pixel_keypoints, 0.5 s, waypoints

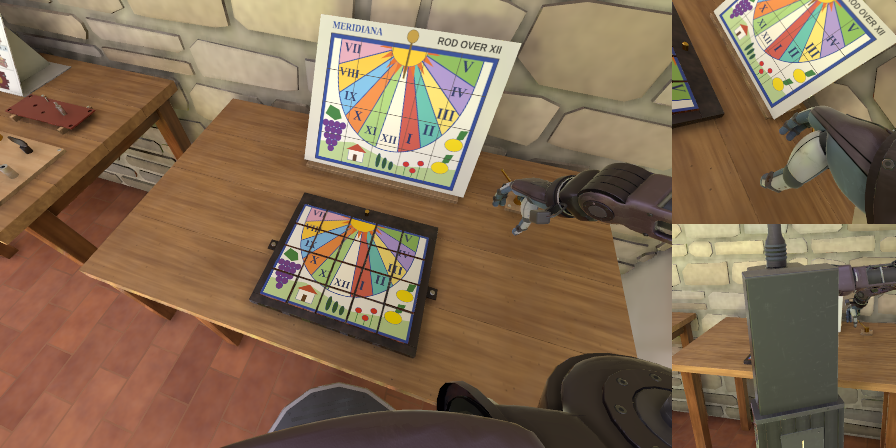R 340 -17 596, -1 57 82, -15 -81 56, 57, tips 13 5 105, 20 74 105, 5 74 105, -8 34 55, -18 32 50. Base. Camera 1432, 0 -56 -83

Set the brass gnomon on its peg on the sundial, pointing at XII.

R739355620703444605702404599t500500500i500501500m500500500r500500500l500500501 B500500500
